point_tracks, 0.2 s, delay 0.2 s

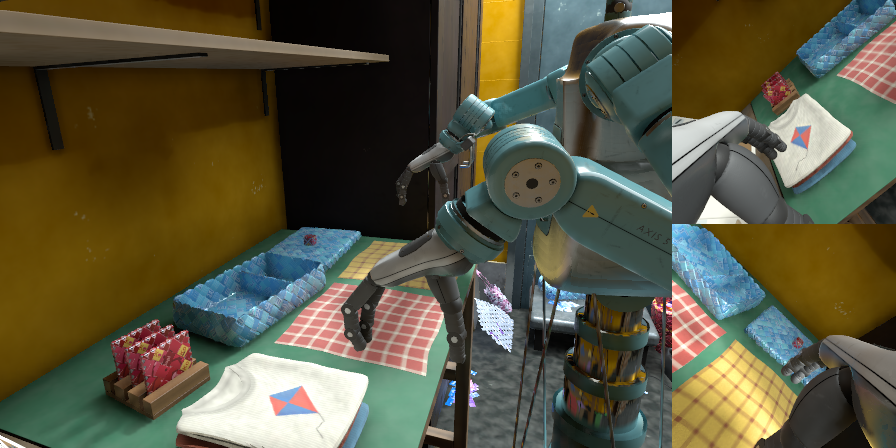R 208 -56 1086, 5 95 30, -92 -7 38, 88, tips 15 -5 124, 21 98 126, 4 99 125. L 78 128 497, 5 95 30, 92 7 -38, 88, tips 15 5 124, 21 -98 126, 4 -99 125. Base. Camera 1258, -5 -95 -30
0: (423.3, 148.7, 1.051)
1: (445.8, 200.6, 1.066)
2: (400.6, 198.2, 1.107)
3: (0.015, -0.005, 0.124)
4: (0.021, 0.098, 0.126)
5: (0.004, 0.099, 0.125)
10: (407.3, 236.5, 0.461)
11: (458.2, 350.0, 0.476)
12: (360.4, 333.0, 0.517)
13: (0.015, 0.005, 0.124)
14: (0.021, -0.098, 0.126)
15: (0.004, -0.099, 0.125)
base: (0.000, 0.000, 0.000)

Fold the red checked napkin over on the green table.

0: (423.3, 148.6, 1.051)
1: (437.9, 200.1, 1.073)
2: (408.0, 198.5, 1.100)
3: (0.015, 0.016, 0.124)
4: (0.021, 0.078, 0.125)
5: (0.004, 0.079, 0.125)
10: (407.4, 236.6, 0.461)
11: (440.5, 347.0, 0.483)
12: (375.9, 335.8, 0.510)
13: (0.015, -0.016, 0.124)
14: (0.021, -0.078, 0.125)
15: (0.004, -0.079, 0.125)
